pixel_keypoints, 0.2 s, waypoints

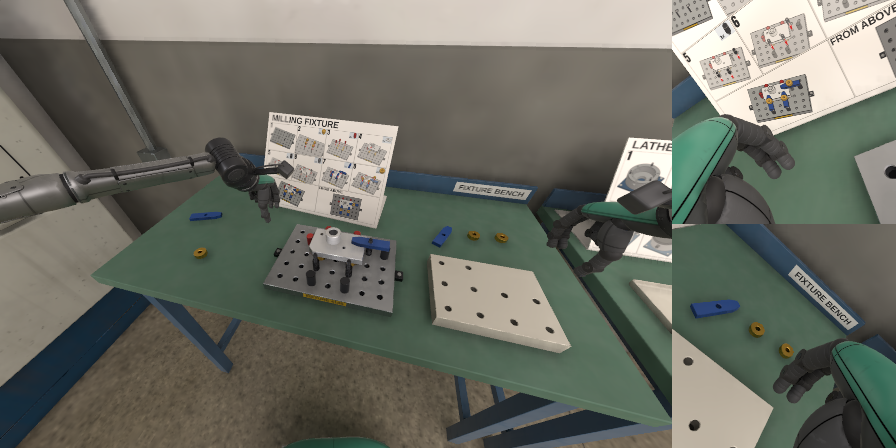R 411 54 393, -1 76 66, 15 -65 75, 48, tips 15 15 124, 24 78 126, 6 78 125, -10 40 66, -21 39 60. L -179 -37 615, 0 76 65, -4 65 -76, 48, tips 15 -15 124, 24 -78 126, 6 -78 125, -10 -40 66, -22 -39 60. Base. Head -2 35. Camera 472, 0 -75 -66

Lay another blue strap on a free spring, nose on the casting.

R790460499743566505721526495t500500500i500501499m500500500r500500500l500500500 L392416558401482558408464544t500501500i500500500m500500500r500500500l500500500 B500500500
